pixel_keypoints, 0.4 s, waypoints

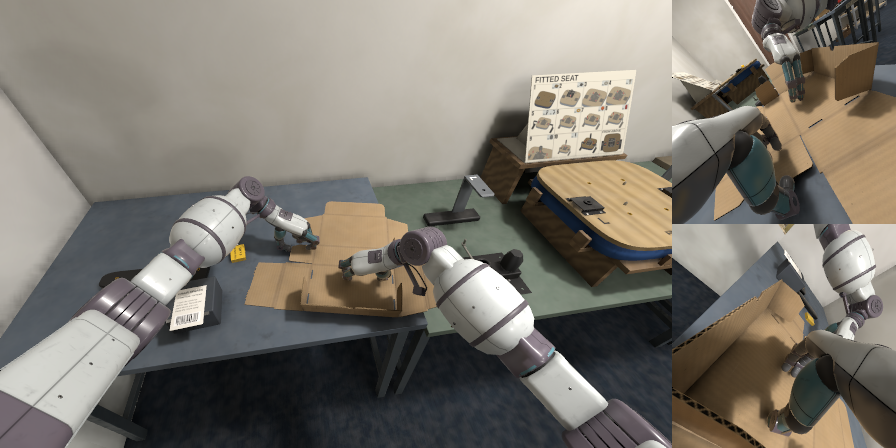R 87 156 871, 1 44 90, -99 -9 5, 72, tips 22 12 153, 30 105 154, 6 105 155. L -120 84 961, 13 72 68, -99 4 16, 30, tips 24 -23 136, 25 -91 135, 9 -54 93. Base. Head 5 44. Camera 740, 0 -72 -69

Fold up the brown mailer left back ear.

R531561518545581514512577517t500499501i500500500m500500499 L462482467464524469476524470t501496497i500499500m500500500 B500500500
